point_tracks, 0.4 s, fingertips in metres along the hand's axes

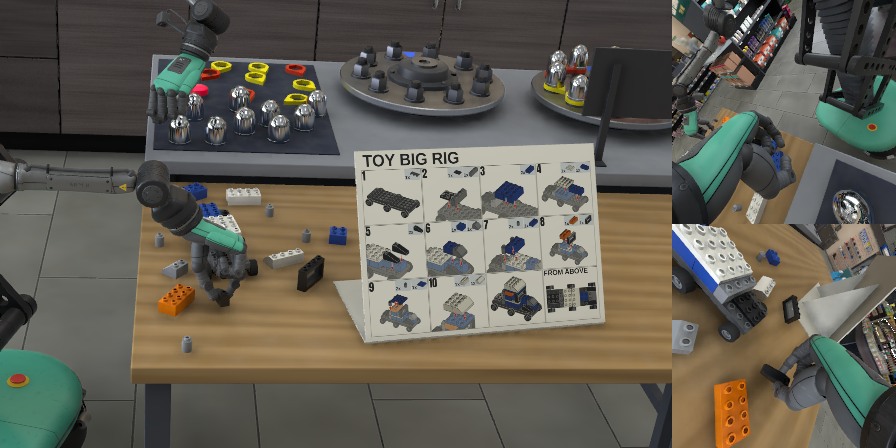R -184 109 1796, 3 96 26, 89 -14 43, 3, tips 16 34 122, 16 60 123, 6 43 69, -10 40 61, -21 40 56. L -326 -196 2172, -9 88 47, 52 -36 77, 5, tips 18 -32 106, 18 -61 108, 7 -43 74, -10 -41 66, -22 -39 60. Base. Camera 969, 8 -89 -46
0: (216.2, 218.6, 1.764)
1: (213.8, 292.0, 1.791)
2: (227.1, 289.6, 1.801)
3 thumb: (0.016, 0.034, 0.122)
4 index: (0.016, 0.060, 0.123)
5 middle: (0.006, 0.043, 0.069)
6 ring: (-0.010, 0.040, 0.061)
7 little: (-0.021, 0.040, 0.056)
10: (168.3, 63.6, 2.116)
11: (171.2, 120.2, 2.182)
12: (162.9, 123.9, 2.162)
13 thumb: (0.018, -0.032, 0.106)
14 index: (0.018, -0.061, 0.108)
15 middle: (0.007, -0.043, 0.074)
16 ring: (-0.010, -0.041, 0.066)
17 little: (-0.022, -0.039, 0.060)
base: (0.000, 0.000, 0.000)

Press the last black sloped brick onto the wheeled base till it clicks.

0: (219.4, 215.3, 1.753)
1: (209.0, 287.6, 1.786)
2: (232.6, 286.2, 1.794)
3 thumb: (0.015, 0.023, 0.125)
4 index: (0.015, 0.068, 0.126)
5 middle: (0.006, 0.043, 0.074)
6 ring: (-0.010, 0.040, 0.065)
7 little: (-0.021, 0.038, 0.059)
10: (168.3, 63.6, 2.116)
11: (171.1, 120.2, 2.182)
12: (162.9, 123.9, 2.162)
13 thumb: (0.018, -0.033, 0.106)
16 ring: (-0.010, -0.041, 0.065)
17 little: (-0.021, -0.039, 0.060)
